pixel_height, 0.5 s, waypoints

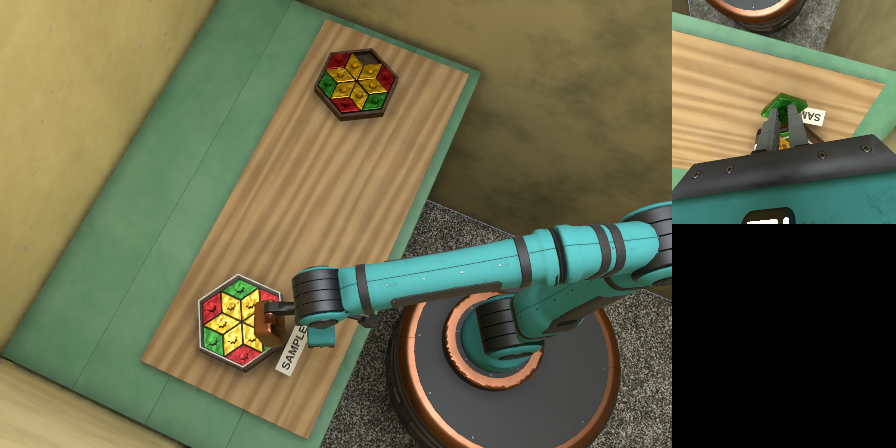R -7 1292 260, 0 100 -1, 3 -1 -100, 13. Camera 1403, 2 94 34, 100 -2 0

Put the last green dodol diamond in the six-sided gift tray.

R338218111501456500497
